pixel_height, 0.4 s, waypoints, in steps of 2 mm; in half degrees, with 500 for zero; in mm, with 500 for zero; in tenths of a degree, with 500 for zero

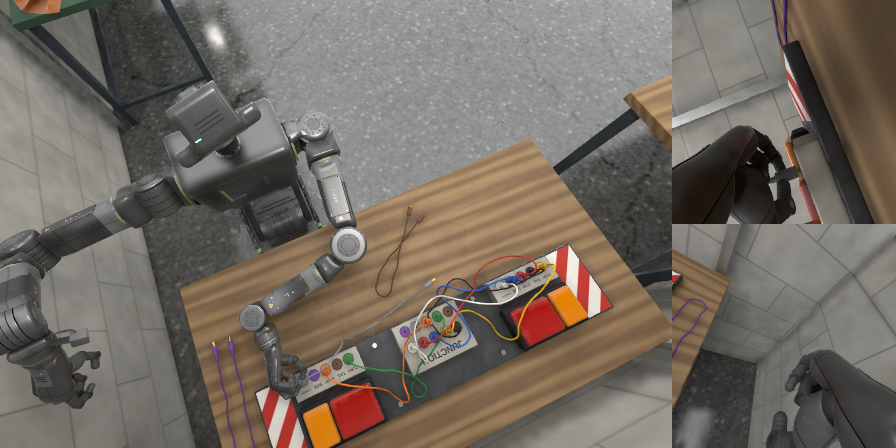R -569 740 -110, 0 100 0, 3 0 -100, 15, tips 17 26 107, 17 68 108, 6 43 74, -10 40 66, -22 39 59. L -113 887 -150, 87 30 -38, 37 9 92, 1, tips 16 -36 105, 19 -58 107, 6 -46 63, -10 -44 55, -22 -42 51. Base. Camera 1781, -3 95 31, 100 4 0

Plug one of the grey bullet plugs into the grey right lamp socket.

R095375521500500500501t500499500i500500500m500500500r500501499l500500499 L305382440491501506499t505475483i506524479m500500500r500500499l500500500 B500500500
